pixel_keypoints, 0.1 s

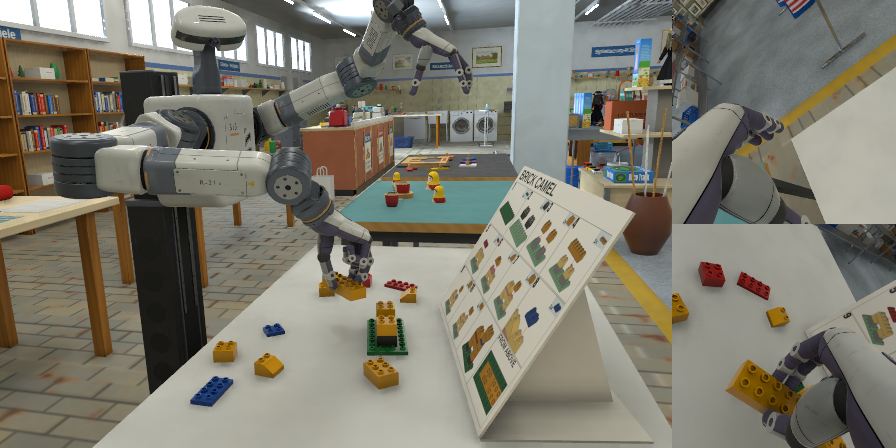R 14 98 951, 3 98 21, 84 -14 52, 25, tips 15 26 124, 23 66 125, 5 66 125, -9 40 58, -21 40 53. L 233 -304 1221, 4 98 22, -97 -2 25, 96, tips 15 12 123, 21 -106 124, 4 -106 125, -13 -107 122, -28 -104 102. Base. Camera 383, -4 -98 -22

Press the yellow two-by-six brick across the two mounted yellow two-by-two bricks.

R515478480509582487526578474t504535485i498482494m500482493r500501498l500501499 L602214500 B500500500
